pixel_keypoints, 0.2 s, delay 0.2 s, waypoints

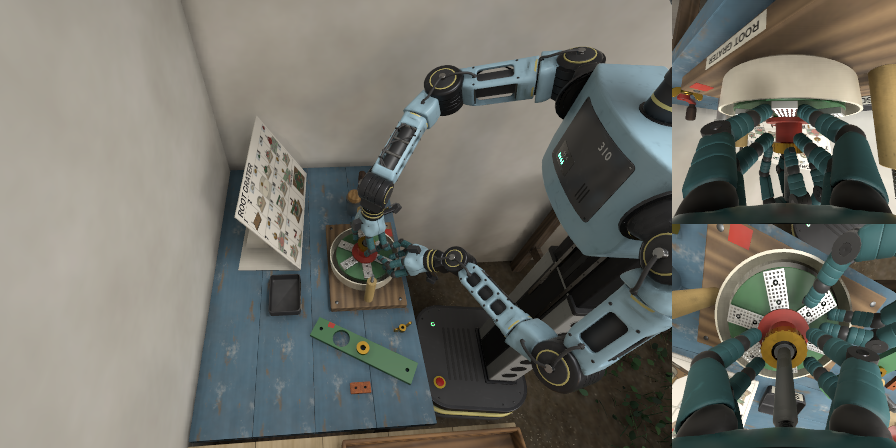R 89 53 1042, -3 61 79, 46 71 -53, 45, tips 19 -31 131, 19 31 131, -19 30 131, -19 -30 131. L 149 98 1055, -72 1 70, -51 67 -54, 24, tips 18 21 131, 19 -20 131, -19 -20 131, -19 19 131. Base. Camera 959, 2 -61 -79

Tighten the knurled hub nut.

R534487501520525485540528516t500506500i500494500m500495500r500505500 L586552500548555503552543498t500500500i500500500m500500500r500500500 B500500500
